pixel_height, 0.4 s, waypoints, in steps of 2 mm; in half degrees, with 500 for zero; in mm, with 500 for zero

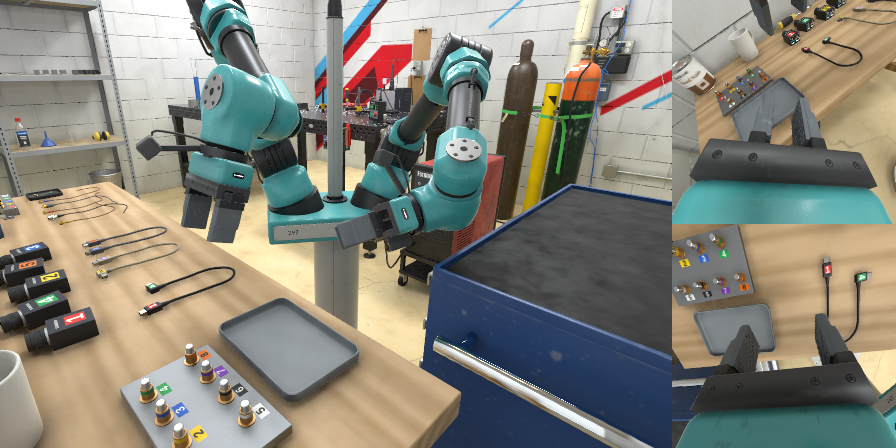R -191 214 531, -25 93 -26, -71 1 70, 70. L 17 241 564, -94 23 -25, -12 49 87, 25. Camera 1250, 0 37 93, 100 0 0

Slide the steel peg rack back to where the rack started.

R209221520501500500500 L346234504500500500500
